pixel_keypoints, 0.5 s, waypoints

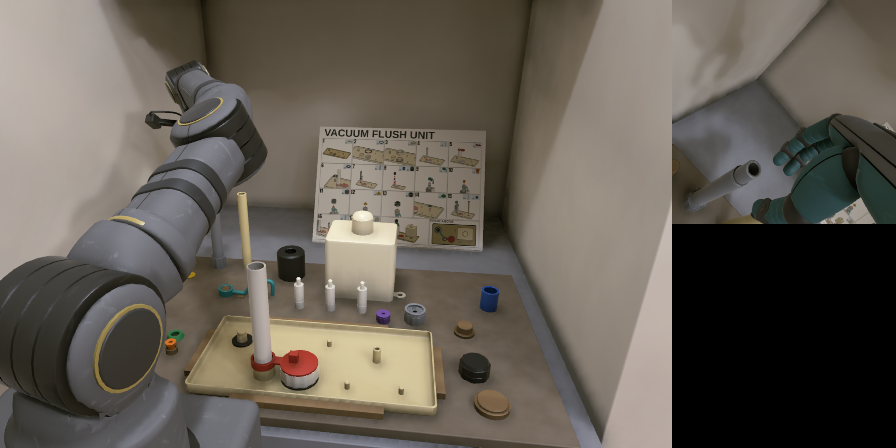R -251 -102 988, 0 92 39, 6 -39 92, 34, tips 12 16 105, 18 62 105, 3 63 106. Base. Camera 541, 0 -92 -40

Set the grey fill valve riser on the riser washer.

R366338523370430526376420519t500500500i500500500m500501500
